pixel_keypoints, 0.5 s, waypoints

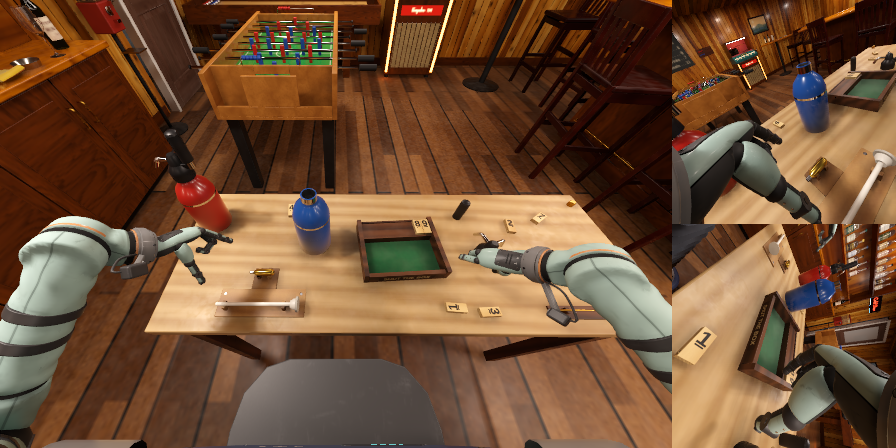R 334 93 525, 19 24 95, -89 -36 27, 42, tips 12 2 104, 13 76 105, 5 37 62. L -257 74 479, 40 64 65, -29 76 -57, 61, tips 13 11 103, 13 -89 104, 5 -37 62. Base. Head 0 46. Camera 580, 0 -60 -80

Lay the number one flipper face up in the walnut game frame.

R660630498639619518615616491t500500500i500500500m500500500 L330496500367577496392525504t500500500i500500500m500500501 B500500500 E500500
